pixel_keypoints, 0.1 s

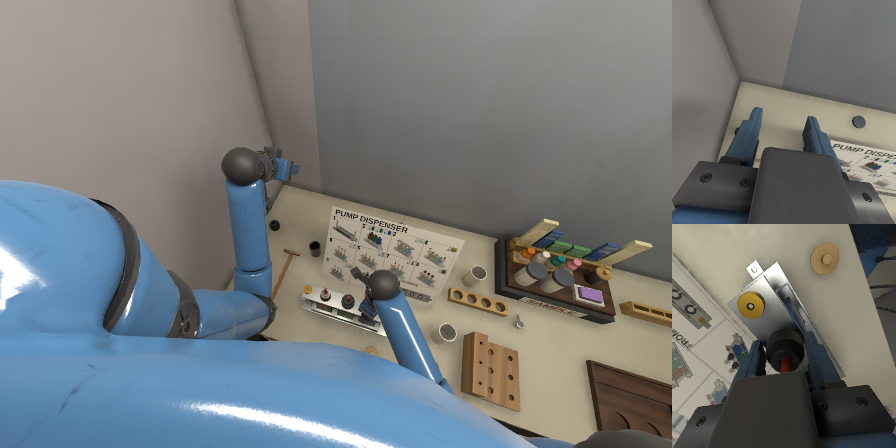R 110 262 796, 0 53 85, -65 65 -40, 48. L -141 -159 721, 19 -21 96, 96 23 -14, 51. Base. Head 18 58. Camera 1753, 0 -53 -85

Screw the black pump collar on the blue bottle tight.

R540609500542610502527640498 L430414500 B500500500 E499500
